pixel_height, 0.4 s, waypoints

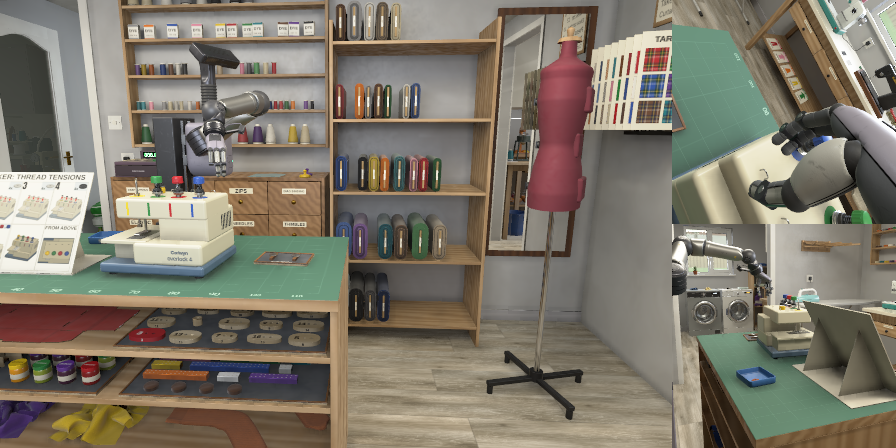R -340 123 1310, -1 100 0, 25 1 -97, 38, tips 13 14 105, 20 64 105, 5 64 105, -8 34 55. Base. Camera 388, 0 21 98, 100 0 0

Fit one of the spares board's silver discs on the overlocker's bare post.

R253195196500454499501t499499500i500500500r500500500 B500500500
